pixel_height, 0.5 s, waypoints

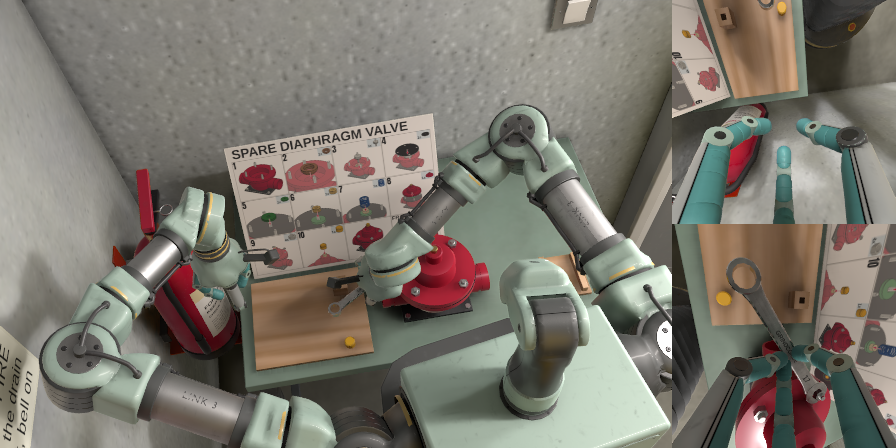R -39 1181 669, -16 92 34, 35 -27 90, 3, tips 0 -4 145, 16 10 147, -6 3 146. L -289 1057 595, -1 100 0, 49 0 -87, 34, tips 0 25 147, 22 -12 146, -21 -12 147. Camera 1307, -8 82 57, 100 10 0

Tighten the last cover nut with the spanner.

R361261127500566500537t500527479i463477466m536480463 L232292250500500500501t500500500i500500500m500500500
